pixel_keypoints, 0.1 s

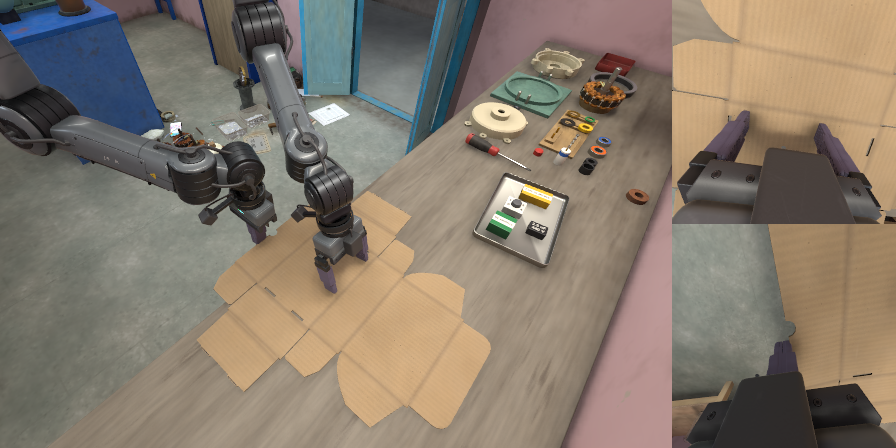R -175 29 769, -2 64 77, 76 51 -40, 0. L 22 97 716, 17 75 64, -66 57 -49, 94. Base. Camera 1409, 2 -64 -77

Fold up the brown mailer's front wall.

R409454486419509485427518478 L498510517489597515524544518 B500500500
